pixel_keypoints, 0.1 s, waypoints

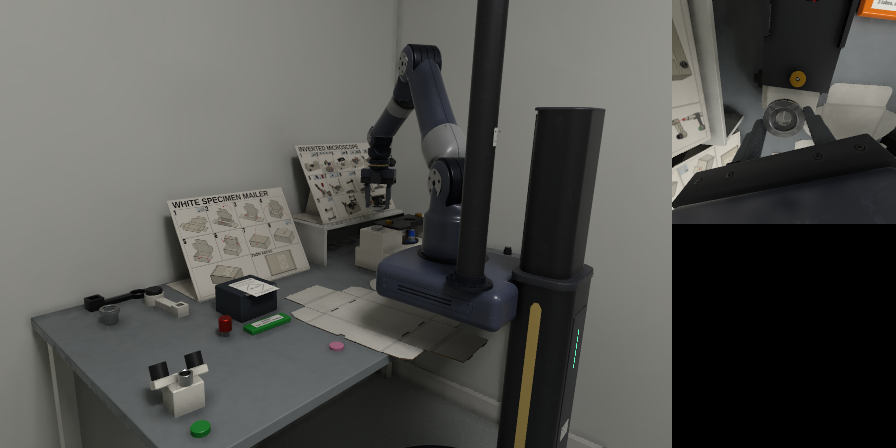R 140 -65 1566, -2 98 22, 95 9 -31, 56. Base. Camera 1265, 2 -97 -22

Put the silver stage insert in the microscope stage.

R551412524541463523559466523 B500500500
